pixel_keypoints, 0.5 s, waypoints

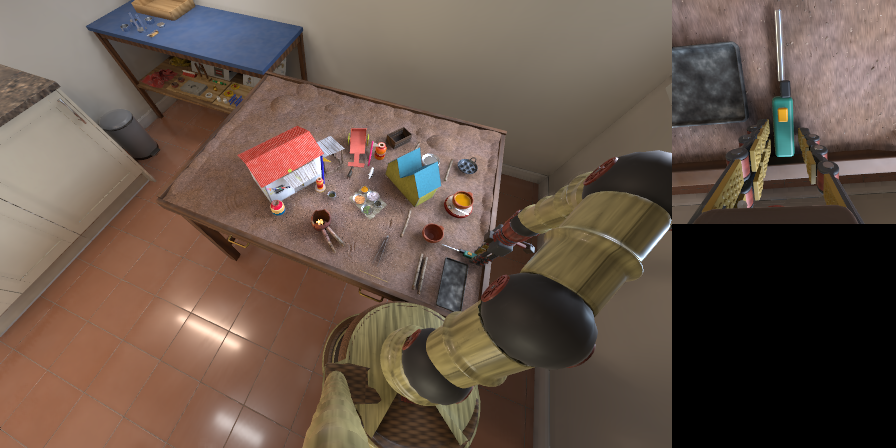R 561 127 957, -1 47 88, 41 -80 43, 35. Base. Head 4 62. Camera 934, 0 -47 -88

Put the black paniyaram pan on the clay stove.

R672499425648537428654506443 B500500500 E499499
